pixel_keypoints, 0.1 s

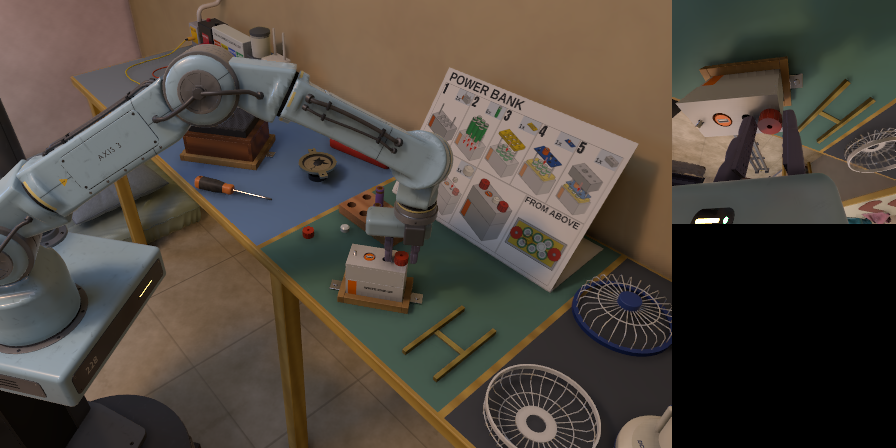R 128 54 921, 0 77 63, 99 8 -9, 31. Base. Camera 725, 0 -78 -63

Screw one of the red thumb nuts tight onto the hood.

R578459507558547496585536516 B500500500
